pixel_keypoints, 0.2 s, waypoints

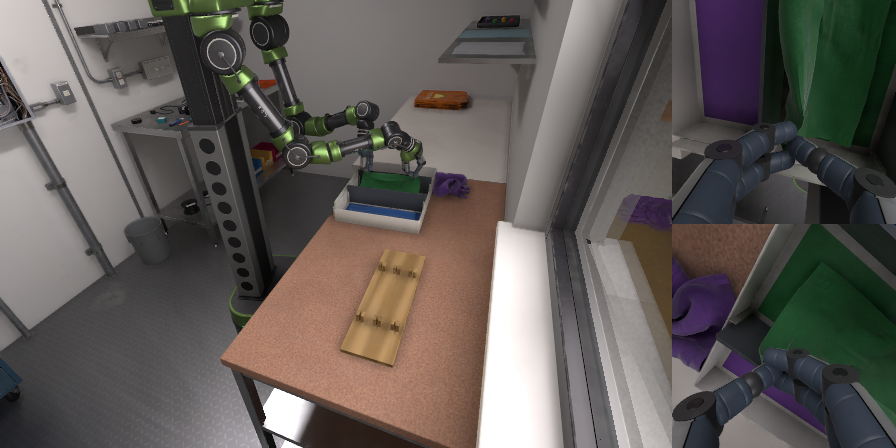R 314 -202 1422, 23 65 73, -90 42 -10, 0, tips 0 -10 141, 12 -7 142, -12 -3 145. L 132 -239 1490, 15 67 73, -33 73 -60, 0, tips 0 11 142, 12 2 146, -12 3 141. Base. Camera 768, -6 -82 -57

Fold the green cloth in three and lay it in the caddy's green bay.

R576397512579428514573433513t500523487i500485490m500479487 L527389508529424511531420510t500479487i500523485m500512493 B500500500
